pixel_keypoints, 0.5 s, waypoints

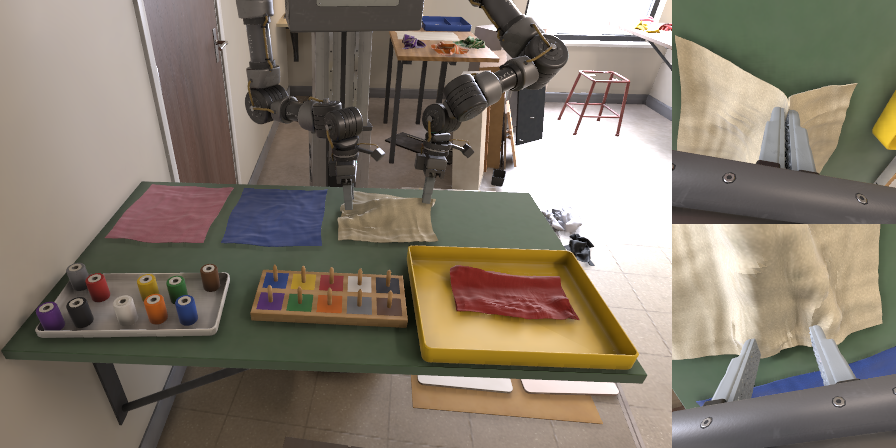R 36 -63 1197, 8 87 48, -8 49 -87, 50. L 237 -68 1177, -10 91 41, -8 40 -91, 2. Base. Camera 664, 1 -83 -55

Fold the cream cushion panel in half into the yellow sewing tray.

R511416505515467509513487511 L597394500589461503588459497 B500500500
